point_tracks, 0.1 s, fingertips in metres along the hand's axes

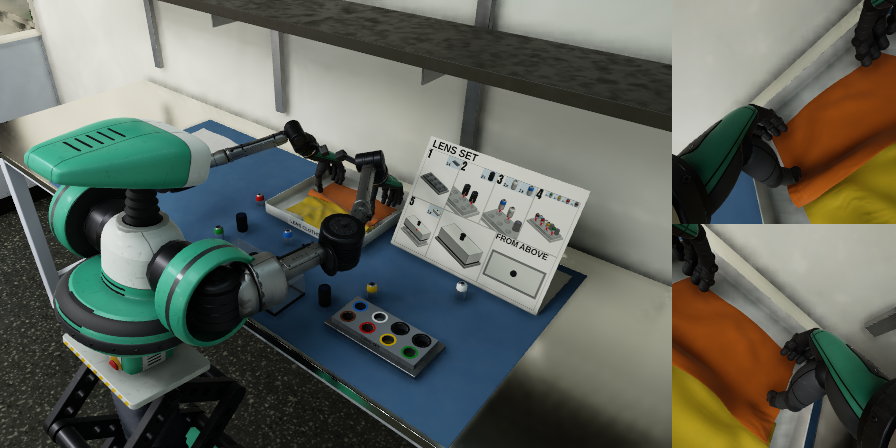R 123 -51 1656, -5 82 57, 57 -45 69, 59, tips 15 10 124, 21 84 125, 4 84 125, -13 84 122, -28 86 109. L -20 -120 1765, 3 85 53, -75 37 -55, 59, tips 15 -10 124, 21 -84 125, 4 -84 125, -13 -84 122, -28 -87 109. Base. Camera 906, 0 -83 -55
0: (382.0, 168.5, 1.587)
1: (370.6, 211.0, 1.629)
2: (384.8, 199.3, 1.683)
3 thumb: (0.015, 0.010, 0.124)
4 index: (0.021, 0.084, 0.125)
5 middle: (0.004, 0.084, 0.125)
6 ring: (-0.013, 0.084, 0.122)
7 little: (-0.028, 0.086, 0.109)
10: (327.0, 147.6, 1.702)
11: (318.7, 188.0, 1.743)
12: (338.3, 179.3, 1.787)
13 thumb: (0.015, -0.010, 0.124)
14 index: (0.021, -0.084, 0.125)
15 middle: (0.004, -0.084, 0.125)
16 ring: (-0.013, -0.084, 0.122)
17 little: (-0.028, -0.087, 0.109)
base: (0.000, 0.000, 0.000)

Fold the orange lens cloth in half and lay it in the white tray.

0: (382.8, 168.6, 1.589)
1: (371.3, 211.1, 1.630)
2: (385.6, 199.3, 1.685)
5 middle: (0.004, 0.084, 0.126)
10: (327.7, 147.8, 1.703)
11: (319.4, 188.2, 1.745)
12: (339.0, 179.5, 1.789)
17 little: (-0.028, -0.086, 0.109)
